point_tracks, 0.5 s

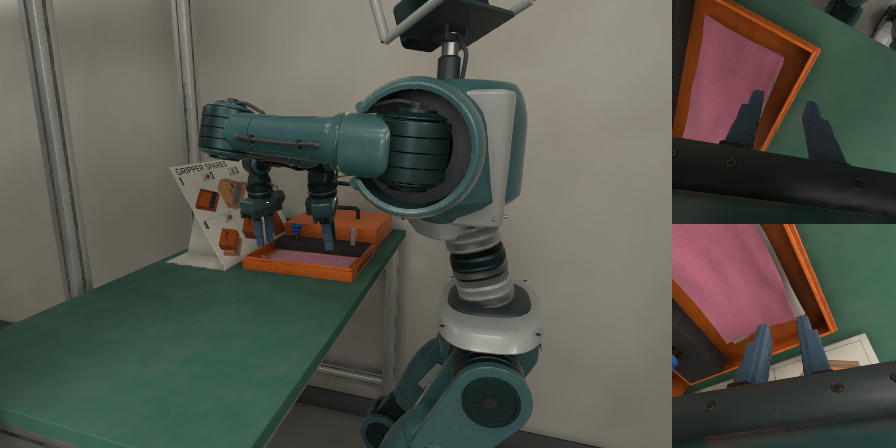R -190 42 1148, 5 95 31, -55 28 -78, 26. L -14 40 1045, 12 90 42, -10 43 -90, 40. Base. Camera 389, 0 -97 -24
0: (259.5, 195.3, 1.110)
1: (270.0, 235.9, 1.166)
2: (258.2, 241.3, 1.130)
10: (323.0, 194.0, 0.994)
11: (328.1, 245.3, 1.018)
12: (330.8, 233.9, 1.072)
base: (0.000, 0.000, 0.000)

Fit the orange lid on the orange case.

0: (268.2, 184.3, 1.136)
1: (283.2, 224.7, 1.188)
2: (262.2, 229.8, 1.154)
10: (280.8, 185.9, 0.892)
11: (295.4, 239.5, 0.933)
12: (293.1, 224.9, 0.983)
